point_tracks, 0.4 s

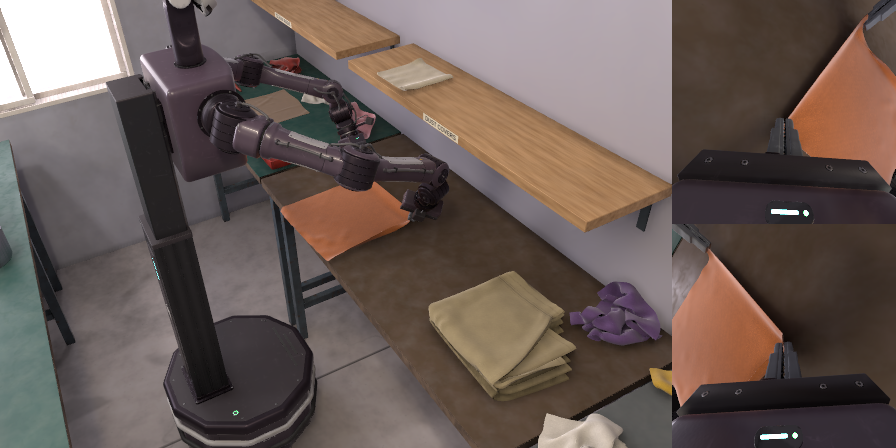R 231 -22 1929, -16 34 93, 95 31 5, 2. L 91 -182 2167, 36 93 7, -46 24 -86, 1. Base. Camera 1176, -7 -80 -59
0: (423.2, 200.7, 1.818)
1: (408.3, 214.6, 1.928)
2: (415.2, 216.8, 1.929)
10: (349.1, 135.9, 2.159)
11: (360.6, 169.7, 2.158)
12: (363.3, 168.6, 2.176)
base: (0.000, 0.000, 0.000)

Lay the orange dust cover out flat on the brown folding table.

0: (425.5, 201.3, 1.824)
1: (411.3, 215.2, 1.935)
2: (417.5, 217.4, 1.935)
10: (353.1, 135.7, 2.167)
11: (364.7, 169.3, 2.167)
12: (367.0, 168.3, 2.185)
